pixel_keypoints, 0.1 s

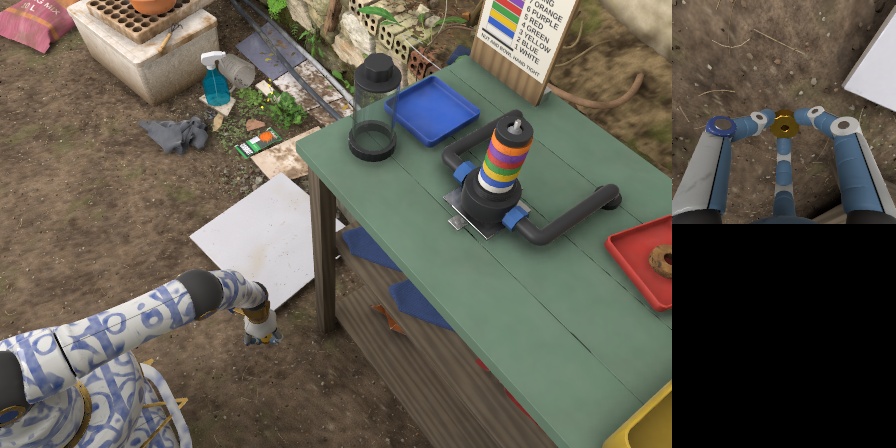R -203 323 1527, 1 57 82, 80 -49 33, 26, tips 0 -19 146, 18 11 146, -19 11 146. Base. Camera 1499, 0 -57 -82

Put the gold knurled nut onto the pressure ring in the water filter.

R419638475420670478429661475t500520490i476485484m526485484
